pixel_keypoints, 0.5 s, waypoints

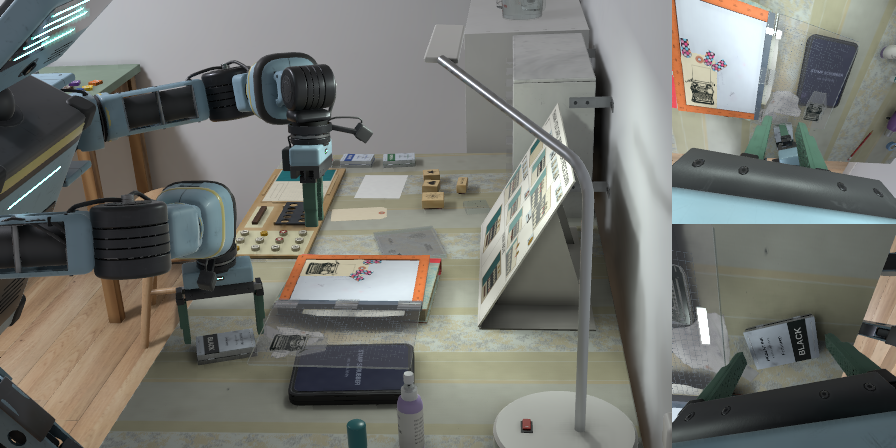R -186 177 1568, 5 92 38, -98 12 -15, 110. L -35 -13 1532, 4 97 24, -17 25 -95, 34. Base. Camera 808, -7 -92 -40

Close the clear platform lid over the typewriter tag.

R359466413411567416324584415 L472380498472495499480482499 B500500500
